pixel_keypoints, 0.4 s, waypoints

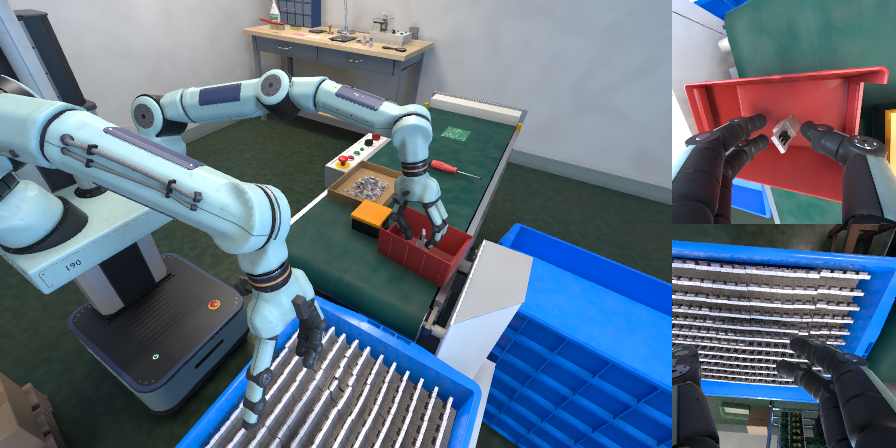R -60 227 545, 18 85 50, 52 -51 68, 102, tips 0 -116 162, 15 16 178, -15 0 171. L 219 31 839, 19 86 47, -74 -19 65, 42, tips 0 33 177, 15 -32 178, -15 -32 178. Camera 1381, 3 -77 -64

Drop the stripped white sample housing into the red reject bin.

R446623500t500501500i500501500m500500500 L578404440569470449594477440t500500500i500500500m500501500
